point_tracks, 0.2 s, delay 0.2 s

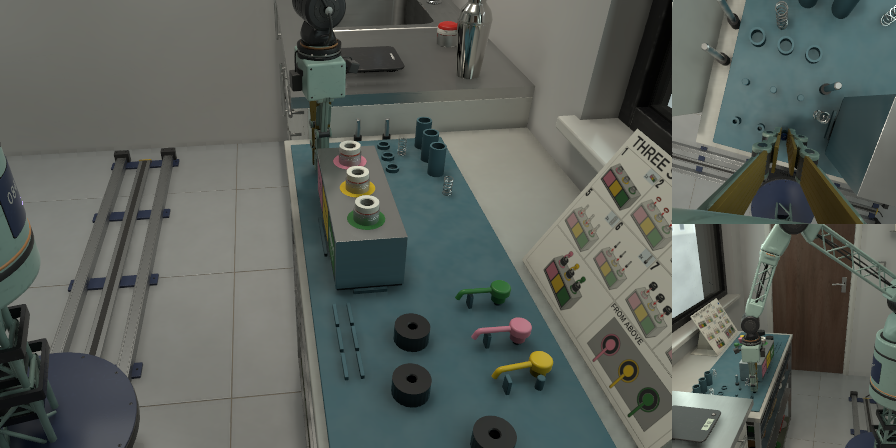R -35 -150 1362, 0 81 58, 26 56 -78, 12. Base. Camera 716, 0 -81 -58
0: (319.0, 106.9, 1.292)
1: (317.9, 152.8, 1.374)
2: (321.4, 159.6, 1.349)
base: (0.000, 0.000, 0.000)

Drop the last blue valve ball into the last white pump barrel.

0: (322.0, 78.1, 1.227)
1: (321.4, 129.2, 1.305)
2: (323.4, 133.4, 1.289)
